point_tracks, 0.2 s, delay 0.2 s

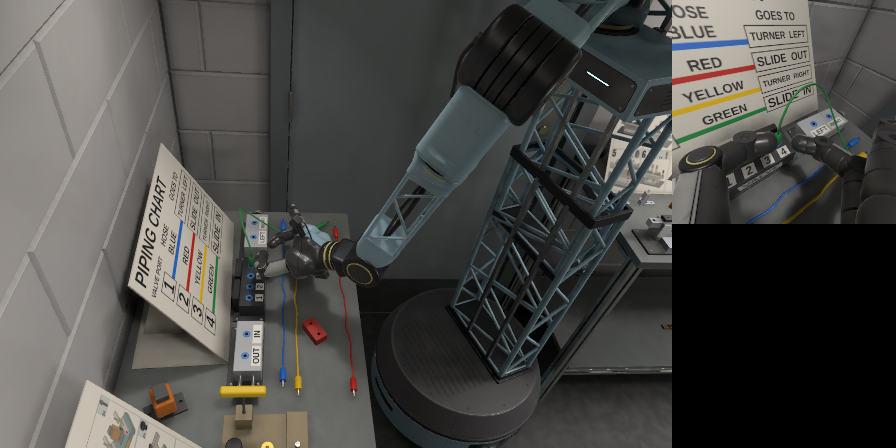R -160 58 1145, -81 -4 59, 49 -60 63, 16, tips 0 -20 158, 30 121 160, 0 19 160, -30 123 158. Camera 955, 9 -72 -68
0: (305.5, 252.4, 1.074)
1: (259.9, 253.6, 1.133)
2: (269.1, 243.5, 1.156)
3: (0.000, -0.020, 0.158)
4: (0.030, 0.121, 0.160)
5: (0.000, 0.019, 0.160)
6: (-0.030, 0.123, 0.158)

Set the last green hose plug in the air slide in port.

0: (318.1, 219.9, 1.069)
1: (279.9, 241.0, 1.138)
2: (286.7, 226.1, 1.163)
3: (0.000, -0.024, 0.158)
4: (0.030, 0.123, 0.158)
5: (0.000, 0.022, 0.160)
6: (-0.030, 0.124, 0.157)
